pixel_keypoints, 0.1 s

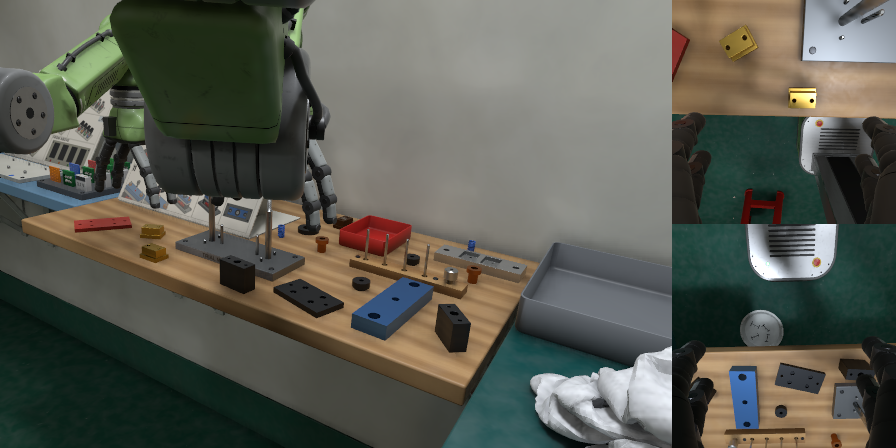R -80 -24 644, -7 95 32, -85 -22 47, 126, tips 18 -74 147, 18 74 147, -18 74 147, -18 -74 147. L -362 -59 927, -7 95 31, 85 22 -47, 126, tips 18 74 147, 18 -74 147, -18 -74 147, -18 74 147. Base. Camera 388, 7 -95 -32

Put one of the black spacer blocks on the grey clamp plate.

R438324498484488499392453499 L295349499327461499273438499 B524525501
